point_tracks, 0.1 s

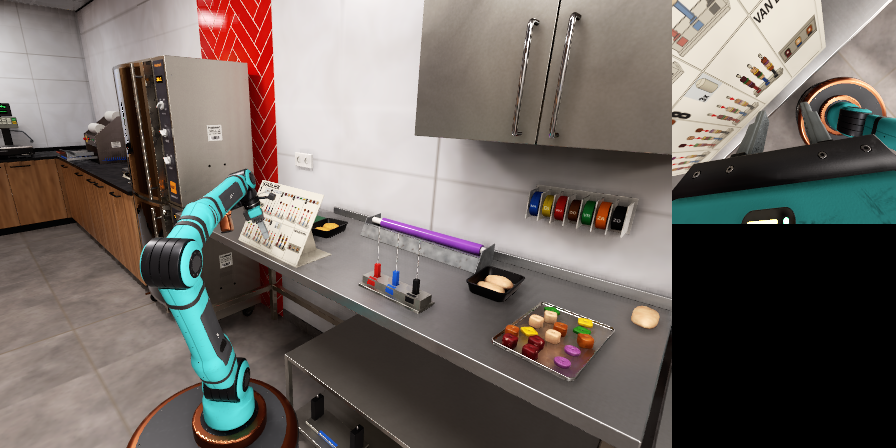R -279 37 1469, 33 87 36, 23 30 -93, 46. Base. Camera 602, 1 -95 -31
0: (252.2, 205.4, 1.426)
1: (264.1, 229.8, 1.499)
2: (265.1, 235.1, 1.438)
base: (0.000, 0.000, 0.000)

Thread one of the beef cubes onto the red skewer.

0: (252.3, 205.5, 1.425)
1: (264.3, 229.8, 1.499)
2: (265.2, 235.2, 1.438)
base: (0.013, -0.063, -0.001)
